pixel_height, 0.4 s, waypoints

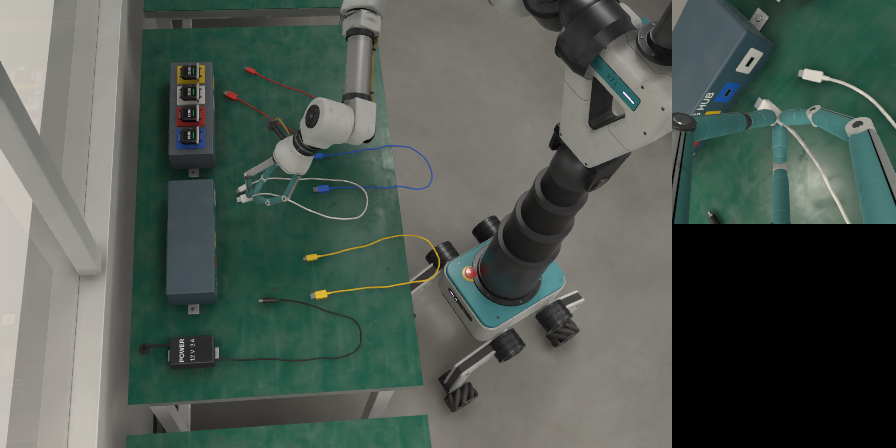R -89 1488 811, -50 86 -12, 83 51 23, 6, tips 0 -16 196, 6 -1 199, -6 -1 199. Base. Camera 1544, 5 89 45, 100 -6 0

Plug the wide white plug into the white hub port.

R241195037496520513509t500506499i480493491m521493492 B500500500
